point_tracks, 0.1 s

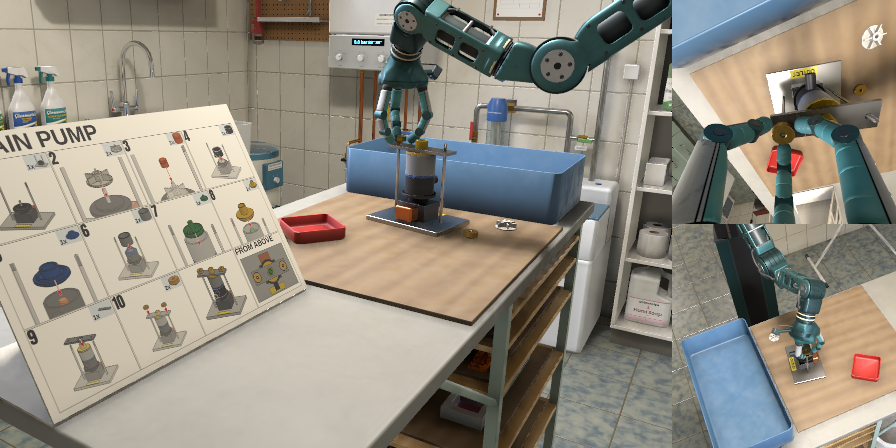R 127 -177 1270, -3 96 28, 14 28 -95, 32, tips 0 -25 152, 20 12 152, -21 12 153. Base. Camera 371, 2 -96 -29
0: (402.3, 71.9, 1.236)
1: (395.9, 131.9, 1.294)
2: (402.1, 135.9, 1.245)
3: (0.000, -0.025, 0.152)
4: (0.020, 0.012, 0.152)
5: (-0.021, 0.012, 0.153)
base: (0.000, 0.000, 0.000)

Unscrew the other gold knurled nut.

0: (401.7, 72.1, 1.236)
1: (401.6, 132.6, 1.289)
2: (396.0, 135.5, 1.251)
3: (0.000, -0.020, 0.152)
4: (0.016, 0.010, 0.153)
5: (-0.017, 0.010, 0.153)
